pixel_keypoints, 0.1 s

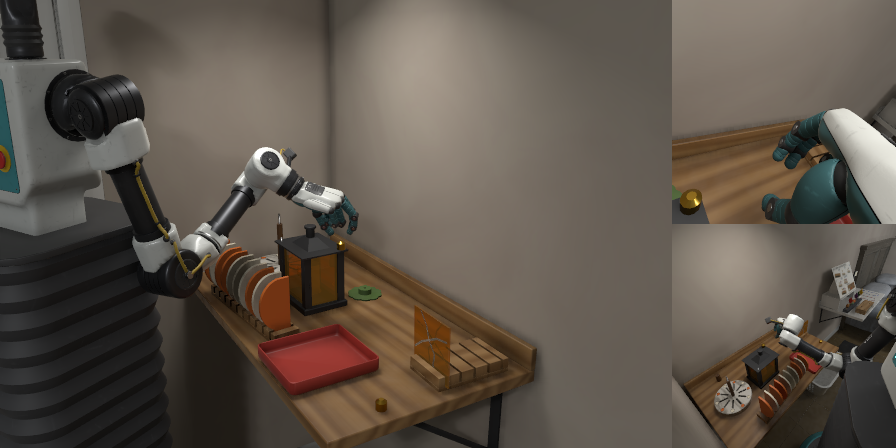R 9 10 1415, 33 81 49, 92 -15 -37, 33, tips 15 23 124, 24 71 126, 6 71 125, -10 40 66, -22 40 59. Base. Camera 666, -1 -95 -30

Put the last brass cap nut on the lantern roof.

R483440493489508495514502493t499500500i500500500m500500500r500500500l500500499 B454498458
